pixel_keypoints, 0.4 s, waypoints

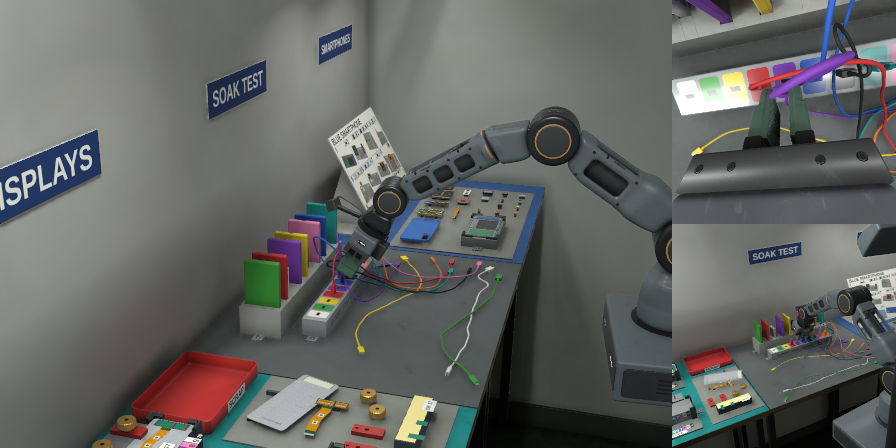R 26 91 1851, -47 77 43, 30 -32 90, 13. Base. Camera 802, 0 -94 -34

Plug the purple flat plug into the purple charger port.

R537505504508573507512567501 B500500500
